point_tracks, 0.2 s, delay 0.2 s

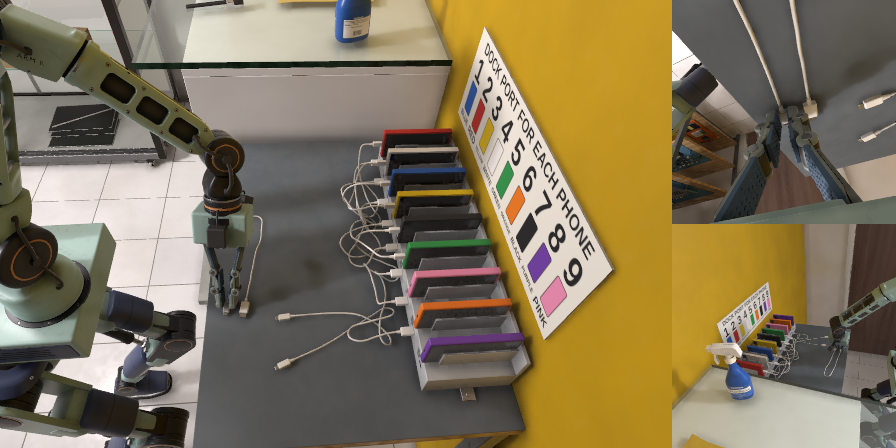R -208 138 866, -6 91 41, 100 7 0, 11. Base. Camera 802, 4 -61 -79
0: (223.3, 238.8, 0.817)
1: (217.6, 294.8, 0.866)
2: (233.8, 295.9, 0.866)
base: (0.000, 0.000, 0.000)

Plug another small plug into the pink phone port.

0: (222.9, 235.9, 0.806)
1: (221.0, 292.4, 0.857)
2: (231.7, 292.9, 0.857)
